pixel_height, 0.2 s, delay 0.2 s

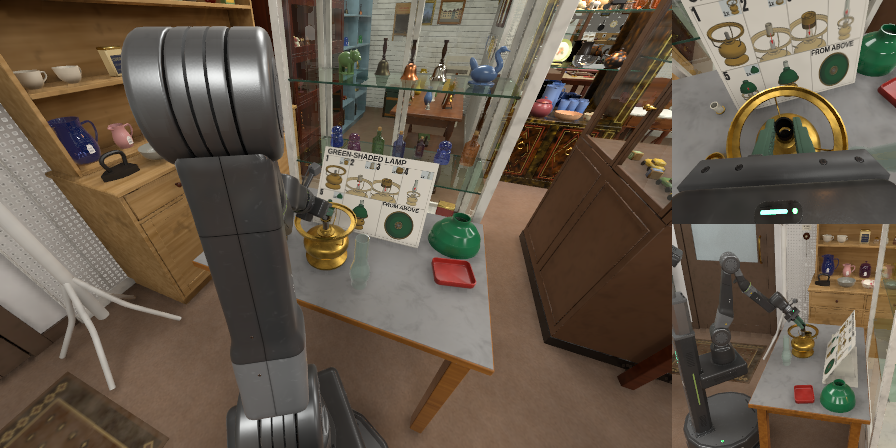R -33 450 630, 41 67 62, 83 0 -55, 25. Camera 643, 0 62 78, 100 0 0

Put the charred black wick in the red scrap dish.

R324207202500500500490
